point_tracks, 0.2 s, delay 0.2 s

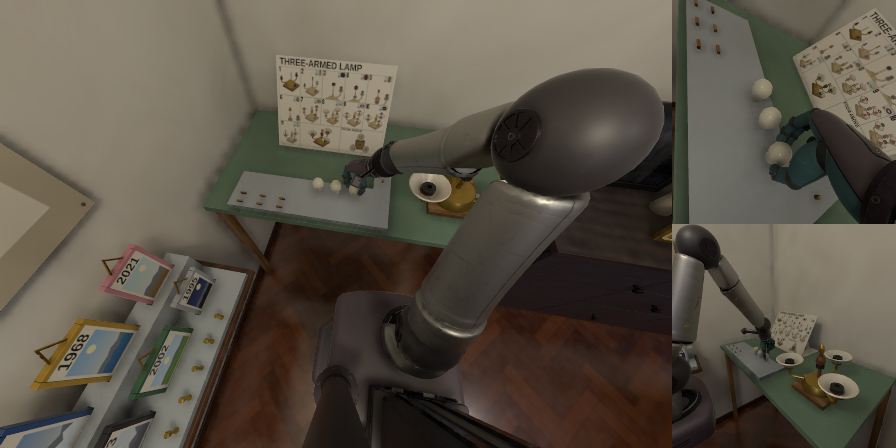R 61 -122 747, 0 50 87, -62 -68 39, 34, tips 15 21 124, 24 69 126, 6 70 125, -10 40 66, -21 39 59. Base. Camera 1427, 0 -50 -87
0: (356.4, 159.6, 0.643)
1: (358.7, 191.4, 0.737)
2: (348.1, 181.5, 0.758)
3: (0.015, 0.021, 0.124)
4: (0.024, 0.069, 0.126)
5: (0.006, 0.070, 0.125)
6: (-0.010, 0.040, 0.066)
7: (-0.021, 0.039, 0.059)
base: (0.000, 0.000, 0.000)

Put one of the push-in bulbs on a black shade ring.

0: (357.1, 155.6, 0.630)
1: (357.6, 186.9, 0.727)
2: (350.2, 180.0, 0.741)
3: (0.016, 0.029, 0.123)
4: (0.023, 0.064, 0.124)
5: (0.006, 0.068, 0.124)
6: (-0.010, 0.040, 0.061)
7: (-0.020, 0.039, 0.056)
